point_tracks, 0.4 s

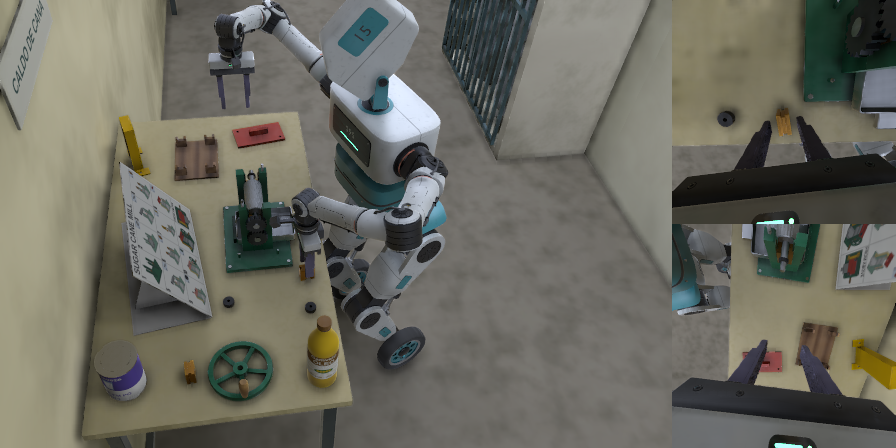R -310 -372 1913, -4 68 73, -99 9 -14, 62. L -84 120 1788, -3 68 74, -28 -71 64, 47. Base. Camera 2251, 4 -68 -73
0: (231.4, 68.7, 1.825)
1: (247.9, 101.5, 1.918)
2: (221.2, 103.1, 1.907)
10: (305.7, 237.1, 1.700)
11: (303.0, 255.8, 1.810)
12: (308.8, 273.5, 1.766)
base: (0.000, 0.000, 0.000)

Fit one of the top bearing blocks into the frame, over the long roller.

10: (305.8, 238.9, 1.706)
11: (303.0, 257.5, 1.816)
12: (308.7, 275.2, 1.772)
